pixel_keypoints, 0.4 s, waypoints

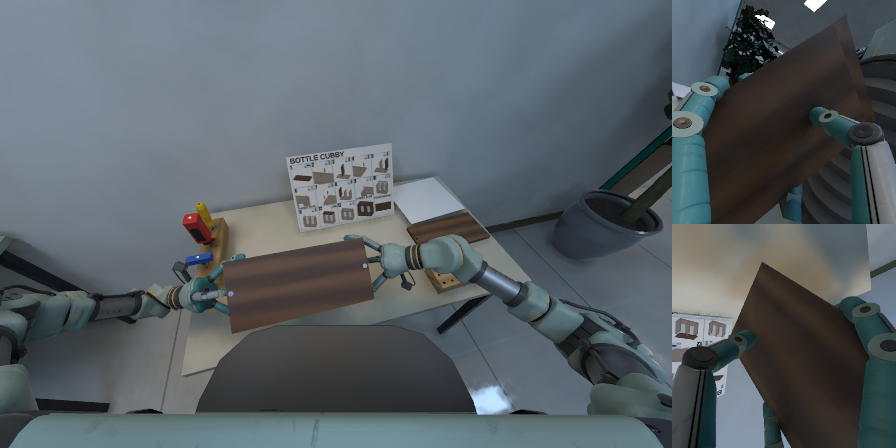R 58 113 632, -81 19 55, -56 3 -83, 116, tips 0 -42 150, 75 21 144, -74 21 145. L -242 159 557, 97 -19 -16, -18 -6 -98, 116, tips 0 40 150, 73 -23 146, -76 -26 144. Base. Head 0 49. Camera 728, 0 -66 -76

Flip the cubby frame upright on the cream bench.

R561561514526542491510570509t500499500i442489502m557489501 L361598505386618517414578483t500500500i440516499m563518501 B500500500
